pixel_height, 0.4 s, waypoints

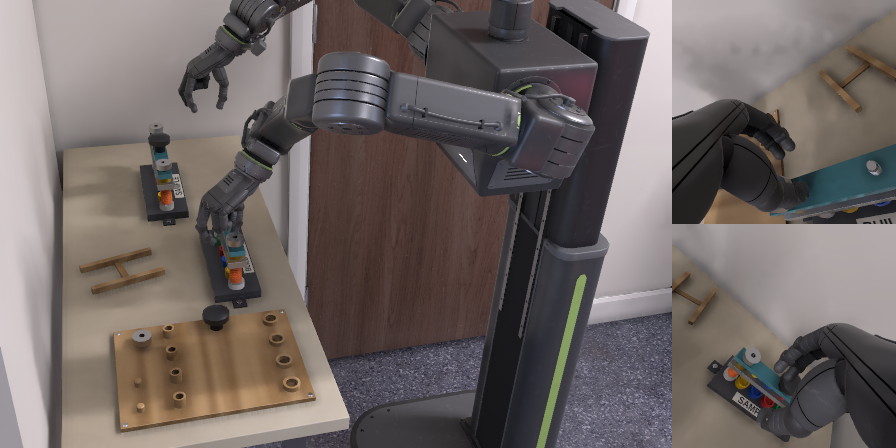R -218 643 1432, 0 100 0, -96 0 -27, 35, tips 13 15 104, 20 63 105, 5 63 105, -8 34 55, -18 33 50. L -158 748 1152, 0 100 0, 84 0 55, 30, tips 12 -18 104, 20 -60 105, 5 -61 105, -8 -33 55, -18 -33 50. Base. Camera 856, 2 53 85, 100 -4 0

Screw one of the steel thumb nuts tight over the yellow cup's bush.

R205104214500500500499t500500500i500500500m500500500r500500500l500500499 L244244107500500500501t503500500i500499500m500501500r500500500l500500500 B500500500
